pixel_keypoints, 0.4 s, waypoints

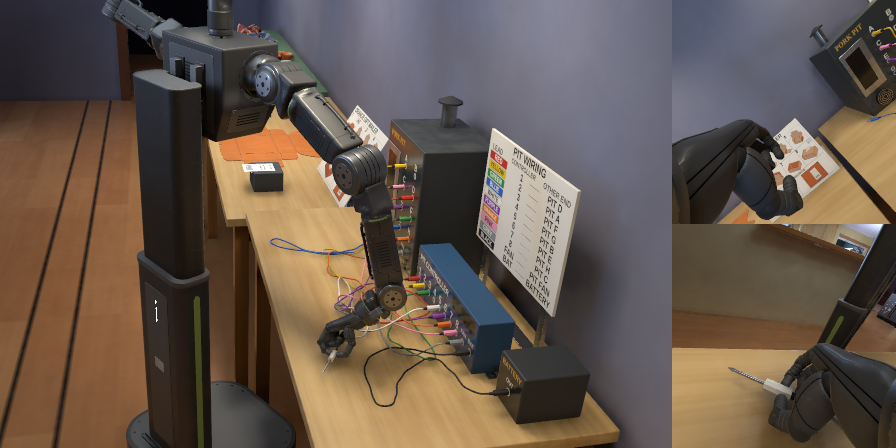R -8 306 1671, -22 98 1, -94 -21 27, 2, tips 14 28 90, 16 48 91, 5 37 55, -8 35 49, -18 35 44. L -250 -390 2338, 28 84 47, -93 35 -7, 13, tips 14 -22 90, 14 -58 92, 5 -37 62, -8 -34 55, -18 -33 50. Base. Camera 994, 5 -91 -42

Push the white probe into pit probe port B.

R513578501511651520505650516t502516492i503485491m500501498r499502498l500500499 L409265500416321500428314500t500500500i500500500m500500500r500500500l500500500 B500500500
